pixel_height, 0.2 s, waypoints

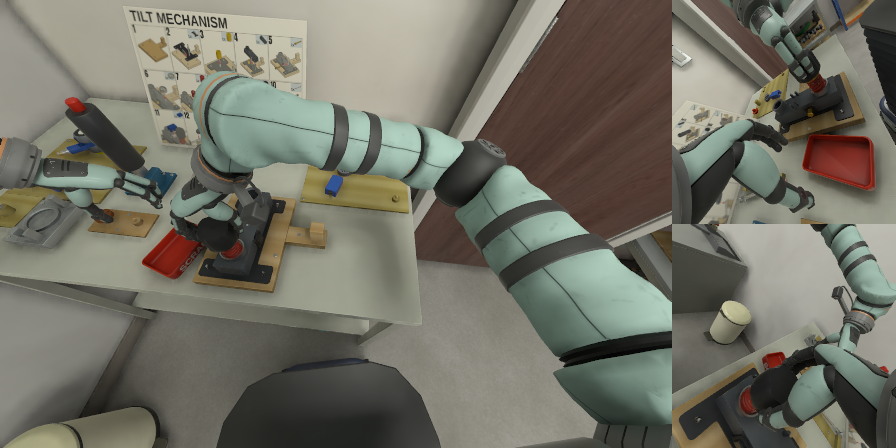R -179 312 180, 0 100 0, -99 0 -13, 49, tips 12 7 105, 20 69 105, 5 69 106. L -349 331 231, 0 100 0, -88 0 -48, 65, tips 13 -1 105, 20 -78 106, 5 -78 105. Base. Head -6 42. Camera 441, 3 85 53, 100 -3 0

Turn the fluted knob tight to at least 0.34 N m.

R216230129500554500486t501512499i500494500m500494499 L131208110500500500501t500500500m500500500 B500500500 E500500
